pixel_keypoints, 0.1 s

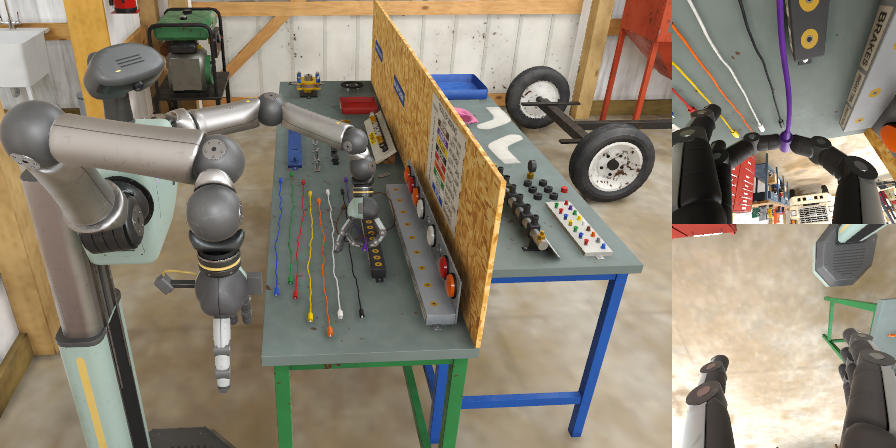R -165 188 929, -1 87 49, -6 -49 87, 126, tips 0 -75 145, 23 74 147, 0 74 147, -23 74 147. L 83 68 1752, 3 100 7, 98 -1 -21, 8, tips 0 15 129, 23 -77 145, 0 -10 131, -23 -77 145. Base. Camera 1057, 0 -87 -49

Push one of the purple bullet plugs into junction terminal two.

R386585500388731500397636500 L523460495531521494525522495t500488492i500499500m500520486r500499500 B500500500
